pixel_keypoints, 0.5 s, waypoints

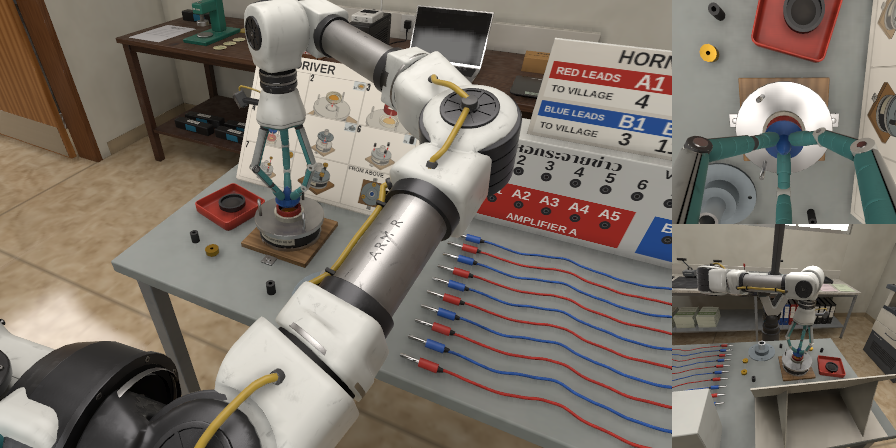R -92 -60 825, 0 79 61, 83 -34 45, 11, tips 0 -12 198, 10 6 198, -11 6 198. Base. Camera 1385, 0 -79 -61

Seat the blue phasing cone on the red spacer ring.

R447376511448463513456457507t500508498i491495496m510494496 B500500500
